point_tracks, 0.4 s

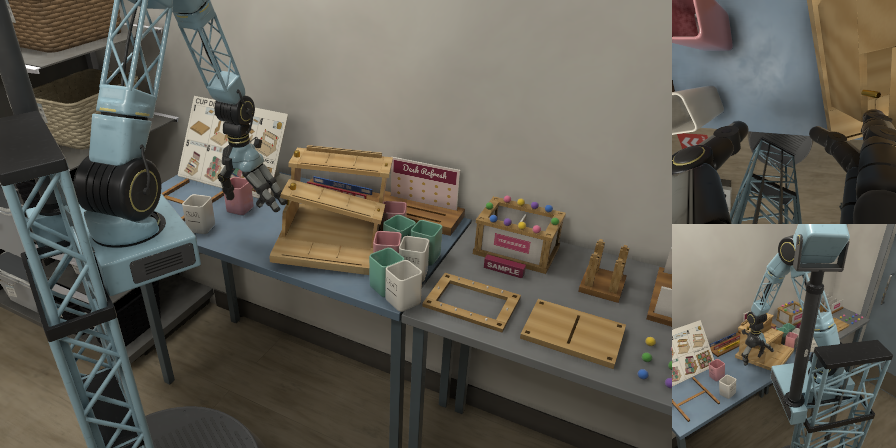R -263 -77 1801, 4 85 53, 88 23 -42, 83, tips 0 -61 176, 30 108 170, 0 45 176, -30 124 157. Base. Camera 1020, -3 -85 -52
0: (240.8, 160.1, 1.738)
1: (231.6, 193.3, 1.823)
2: (260.1, 200.5, 1.779)
3: (0.000, -0.061, 0.176)
4: (0.030, 0.108, 0.170)
5: (0.000, 0.045, 0.176)
6: (-0.030, 0.124, 0.157)
base: (0.000, 0.000, 0.000)

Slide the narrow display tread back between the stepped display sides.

0: (262.4, 159.9, 1.714)
1: (256.9, 194.4, 1.795)
2: (276.9, 200.4, 1.758)
3: (0.000, -0.047, 0.173)
4: (0.030, 0.124, 0.157)
5: (0.000, 0.028, 0.160)
6: (-0.030, 0.125, 0.157)
